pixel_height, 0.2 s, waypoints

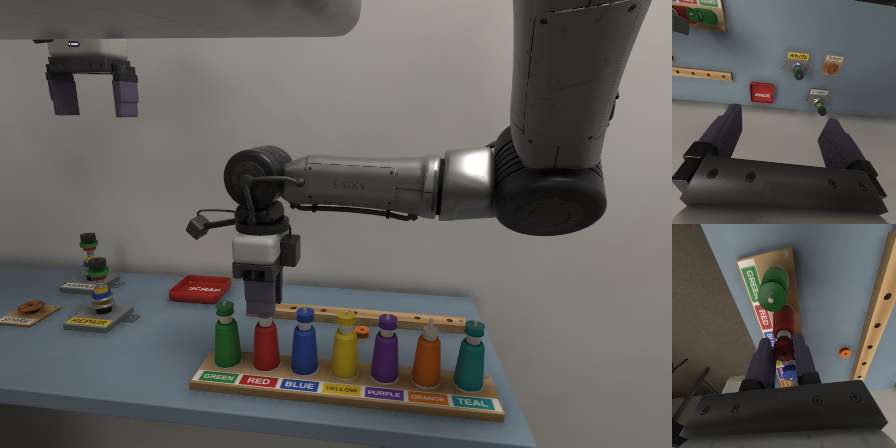R -93 259 523, 0 100 1, 12 -1 99, 24. L -365 10 653, 0 100 0, -98 0 20, 94. Base. Camera 378, 1 27 96, 100 -2 0

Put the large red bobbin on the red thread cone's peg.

R264304111500500500494 B500500500
